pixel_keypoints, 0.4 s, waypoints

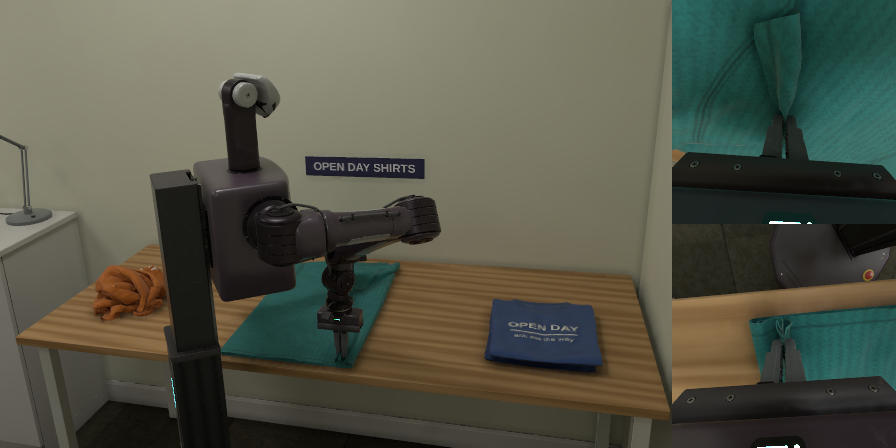R 15 334 1782, 4 94 34, -96 -5 27, 4. L 41 169 2236, 1 80 60, -99 8 -9, 4. Base. Camera 938, -5 -94 -33

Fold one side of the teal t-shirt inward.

R500627501512690499492687503 L509533500501576499518575500 B500500500
